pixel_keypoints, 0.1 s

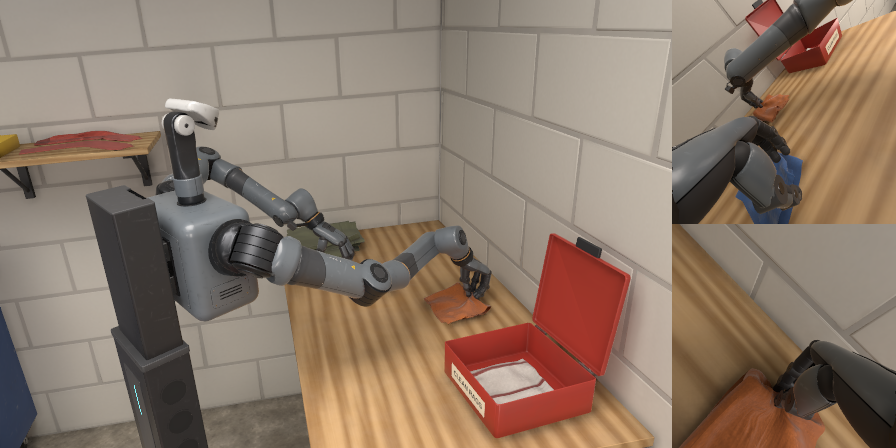R 413 207 1597, -2 94 35, 93 -11 35, 0, tips 15 39 124, 24 52 125, 6 52 125, -13 47 121. L -4 126 1628, 6 93 36, -95 -5 30, 44, tips 17 -17 124, 26 -77 124, 6 -77 125, -15 -77 121. Base. Camera 844, -6 -93 -37

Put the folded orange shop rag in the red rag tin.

R637537494629592495635591495t508540477i498475487m500487493r500501500 L495506500t500500500i500500500m500500500r500499500 B500500500
